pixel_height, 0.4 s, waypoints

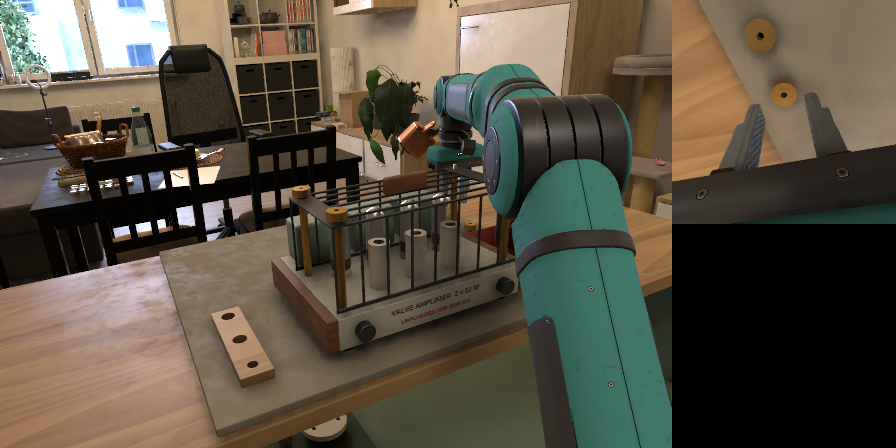R 244 331 1017, 0 100 0, -95 0 -31, 38. Camera 399, -2 35 94, 100 6 0

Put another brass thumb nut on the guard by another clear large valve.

R452215027500466499500
